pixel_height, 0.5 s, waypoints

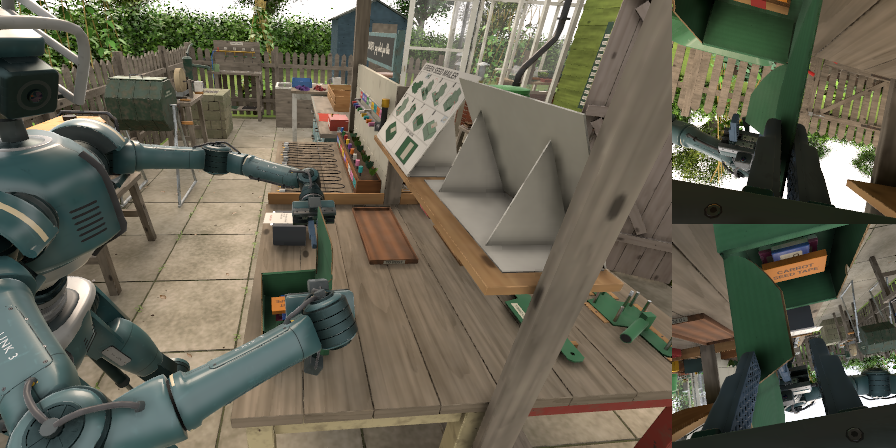R -24 458 534, -16 53 83, -98 0 -19, 40. L -23 466 753, 16 42 -89, 98 1 18, 7. Base. Camera 648, 2 48 88, 100 -5 0

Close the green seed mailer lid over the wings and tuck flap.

R301293179504499481479 L310243179504497481493 B500500500
